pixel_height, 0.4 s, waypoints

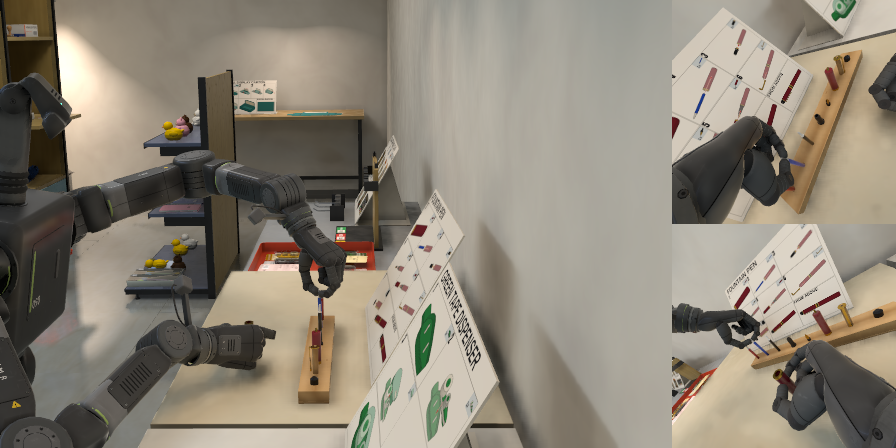R -163 531 1454, 8 29 95, 100 3 -9, 2, tips 18 34 106, 18 59 107, 7 45 63, -10 43 56, -22 41 51. L -36 501 1569, 0 100 0, -79 0 61, 0, tips 17 -36 106, 19 -52 108, 6 -44 66, -10 -42 59, -21 -40 54. Base. Camera 582, 0 22 98, 100 1 0

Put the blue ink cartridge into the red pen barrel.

R250335047500500501498t501519491i505480485m500500500r499499500l501500500 L312282117500508498500t501496498i500503498m500500500r500501501l500500501 B500500500
